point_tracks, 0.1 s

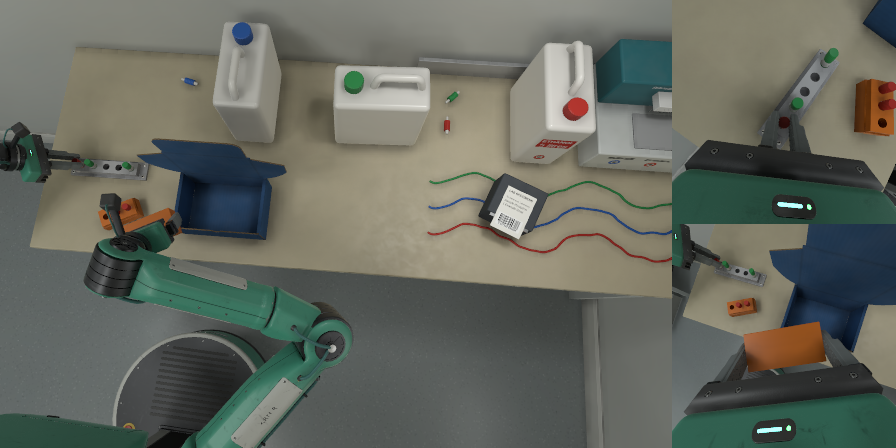R -372 10 823, -17 -27 95, 92 -38 5, 99. L -688 -165 1078, 55 -5 83, 38 90 -20, 15. Base. Camera 1883, -2 -20 -98
0: (132.0, 247.7, 0.709)
1: (121.9, 239.6, 0.820)
2: (178.1, 216.8, 0.826)
10: (19.6, 156.4, 0.978)
11: (75.7, 166.2, 1.075)
12: (72.2, 154.5, 1.082)
base: (0.000, 0.000, 0.000)

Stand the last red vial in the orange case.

0: (132.1, 247.8, 0.709)
1: (125.4, 238.2, 0.820)
2: (174.8, 218.1, 0.825)
10: (15.1, 154.3, 0.964)
11: (71.9, 163.3, 1.062)
12: (69.0, 153.6, 1.068)
